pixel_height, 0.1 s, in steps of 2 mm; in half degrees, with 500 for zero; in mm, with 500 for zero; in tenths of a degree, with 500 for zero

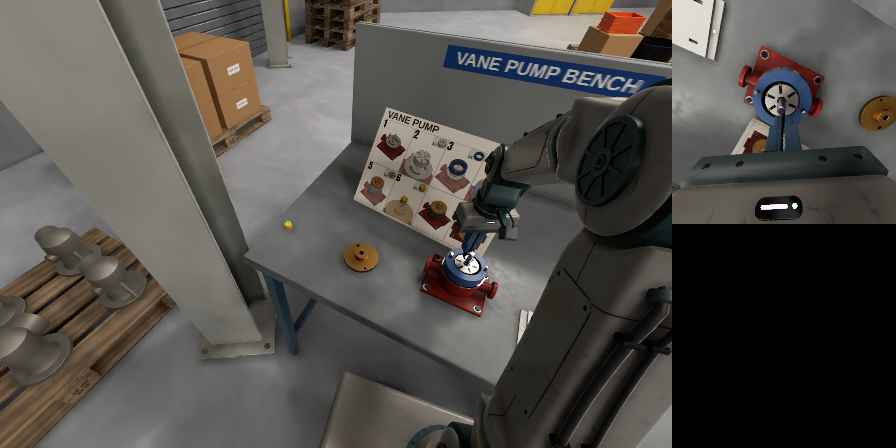R 309 524 413, 0 100 0, -100 0 -1, 3. Base. Camera 1516, 0 74 68, 100 0 0

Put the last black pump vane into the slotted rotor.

R468248491500500500497 B500500500
